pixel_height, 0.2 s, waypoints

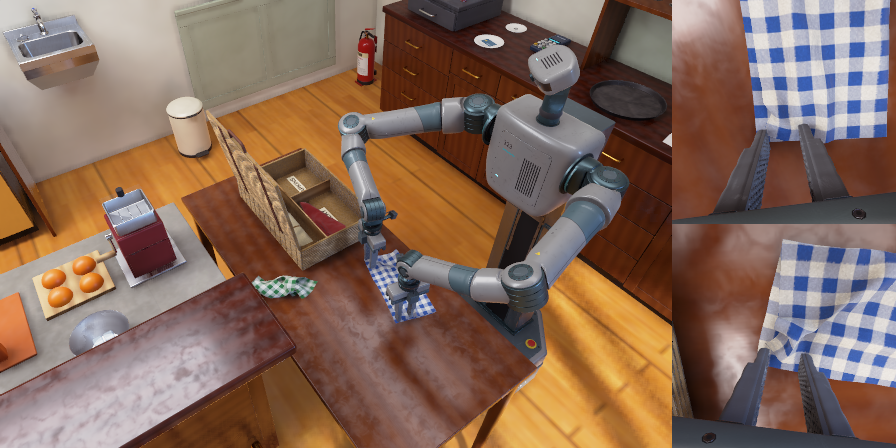R 107 1379 1161, 0 100 1, 37 1 -93, 33. L 207 1380 927, 0 100 0, 93 0 38, 33. Base. Camera 1403, -1 71 70, 100 1 0

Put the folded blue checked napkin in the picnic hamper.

R370257036500500500500 L403312037500498500500 B500499500
